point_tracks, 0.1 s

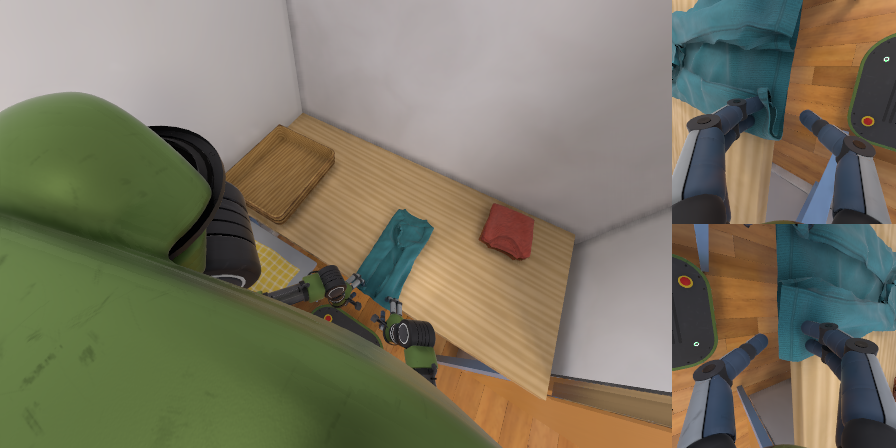R 187 312 843, 1 -21 98, 41 -89 -20, 39, tips 0 -27 146, 12 27 147, -12 31 147. L 78 250 876, 54 7 84, -41 89 19, 44, tips 0 26 145, 12 -29 147, -12 -40 147. Base. Camera 892, 0 -46 -89
0: (393.4, 328.7, 0.725)
1: (382.0, 313.6, 0.848)
2: (389.2, 300.6, 0.837)
3: (0.000, -0.027, 0.146)
4: (0.012, 0.027, 0.147)
5: (-0.012, 0.031, 0.147)
10: (338.9, 293.8, 0.776)
11: (351.7, 294.9, 0.882)
12: (358.9, 280.9, 0.870)
13: (0.000, 0.026, 0.145)
14: (0.012, -0.029, 0.147)
15: (-0.012, -0.040, 0.147)
base: (0.000, 0.000, 0.000)

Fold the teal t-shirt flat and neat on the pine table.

0: (392.6, 329.6, 0.729)
1: (383.3, 311.1, 0.851)
2: (388.9, 301.2, 0.838)
3: (0.000, -0.022, 0.146)
4: (0.012, 0.021, 0.147)
5: (-0.012, 0.025, 0.146)
10: (338.6, 294.6, 0.779)
11: (352.9, 292.6, 0.885)
12: (358.8, 281.1, 0.871)
13: (0.000, 0.021, 0.145)
14: (0.012, -0.020, 0.147)
